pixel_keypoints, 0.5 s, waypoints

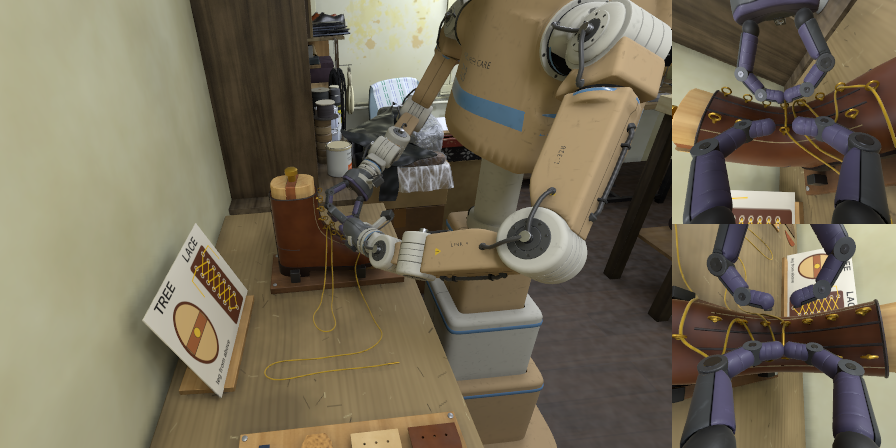R -9 -16 965, -59 75 -30, -64 -66 -39, 0, tips 0 -8 130, 0 6 131. L 2 -4 933, -44 -27 86, 53 69 49, 16, tips 0 16 130, 0 -16 130. Base. Camera 642, -5 -86 -51

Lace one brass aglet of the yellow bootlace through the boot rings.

R522418506505480516496472520t500506496i500490493 L520505539505486535499473540t500500500i500500500 B500500500
